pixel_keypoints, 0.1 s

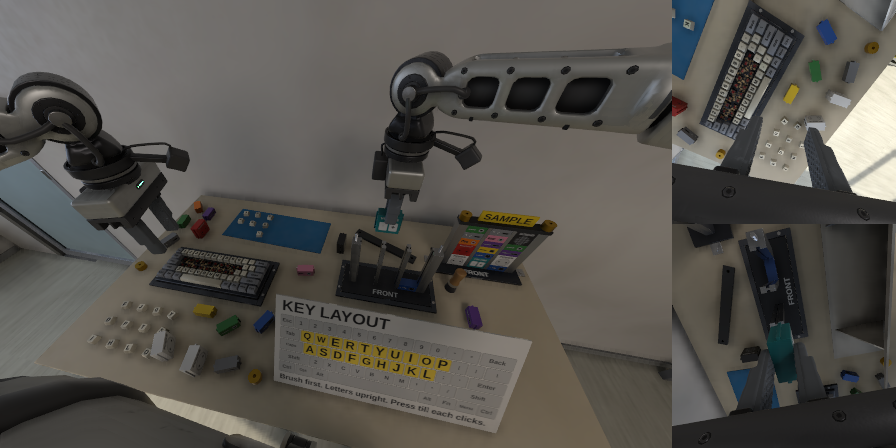R 103 -21 420, 0 71 71, -17 70 -70, 21. L -303 20 394, 1 71 71, 10 70 -70, 44. Base. Head 14 45. Camera 553, 0 -71 -71

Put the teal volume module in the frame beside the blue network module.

R584411559568487529568498566 L280429500 B500500500
